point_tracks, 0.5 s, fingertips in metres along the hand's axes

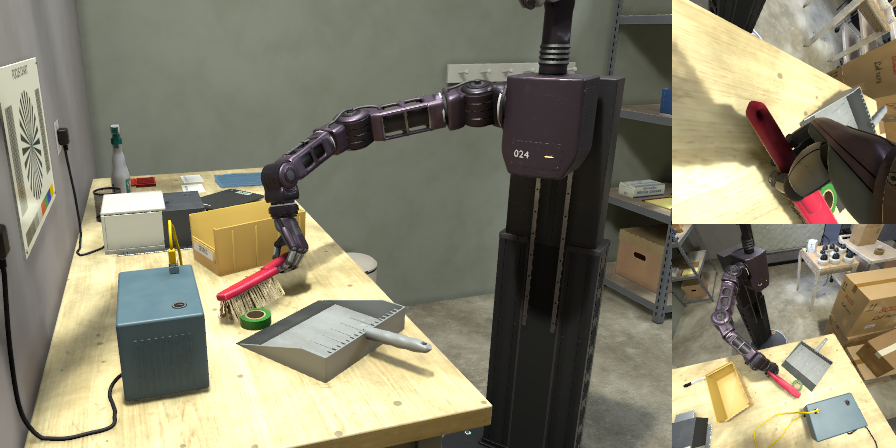R -120 98 1344, -47 85 24, 82 52 -24, 2, tips 13 25 103, 21 41 103, 4 38 102, -10 42 102, -23 48 91. Camera 556, 0 -95 -30
0: (305.3, 221.0, 1.315)
1: (276.6, 264.7, 1.347)
2: (284.5, 269.9, 1.342)
3 thumb: (0.013, 0.025, 0.103)
4 index: (0.021, 0.041, 0.103)
5 middle: (0.004, 0.038, 0.102)
6 ring: (-0.010, 0.042, 0.102)
7 little: (-0.023, 0.048, 0.091)

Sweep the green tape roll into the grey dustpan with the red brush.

0: (316.4, 212.8, 1.294)
1: (287.1, 257.6, 1.324)
2: (294.5, 262.5, 1.319)
3 thumb: (0.013, 0.049, 0.094)
4 index: (0.016, 0.029, 0.098)
5 middle: (0.004, 0.034, 0.099)
6 ring: (-0.008, 0.029, 0.093)
7 little: (-0.021, 0.043, 0.089)
